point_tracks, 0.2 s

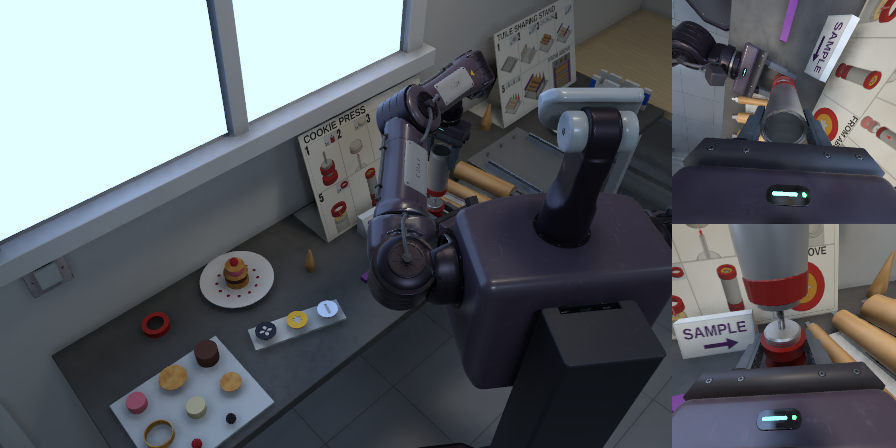R 256 -43 1595, -53 -43 73, 84 -38 38, 55. L 258 -159 1476, 1 71 70, -81 -41 42, 53. Base. Camera 1136, -1 -71 -70
0: (461.6, 226.2, 1.507)
1: (419.8, 212.1, 1.580)
2: (441.7, 201.7, 1.609)
10: (445.4, 118.3, 1.391)
11: (426.4, 153.5, 1.491)
12: (452.6, 164.3, 1.460)
base: (0.000, 0.000, 0.000)

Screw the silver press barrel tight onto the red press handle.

0: (461.6, 226.2, 1.507)
1: (421.6, 211.2, 1.583)
2: (440.0, 202.5, 1.607)
10: (444.3, 125.9, 1.406)
11: (427.3, 160.9, 1.504)
12: (449.6, 170.3, 1.478)
